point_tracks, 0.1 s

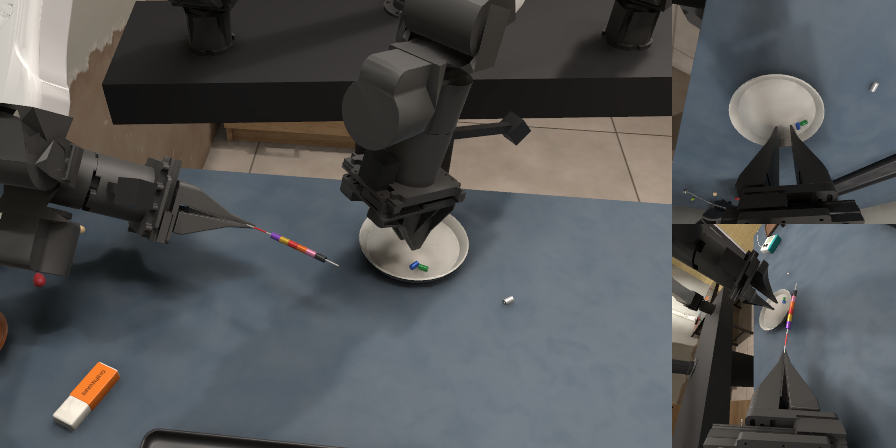R -93 -1 651, 85 23 48, -28 96 3, 0. L 82 12 698, -23 79 57, 57 58 -58, 16. Camera 525, 1 -72 -70
0: (120.9, 191.9, 0.594)
1: (244.5, 212.6, 0.651)
2: (239.0, 231.9, 0.652)
10: (448.1, 137.3, 0.631)
11: (422.5, 244.6, 0.688)
12: (401.0, 224.8, 0.709)

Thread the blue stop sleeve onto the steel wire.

0: (121.0, 191.8, 0.594)
1: (244.6, 212.5, 0.651)
2: (239.1, 231.8, 0.652)
10: (444.0, 132.8, 0.628)
11: (422.4, 242.8, 0.683)
12: (397.4, 224.9, 0.702)
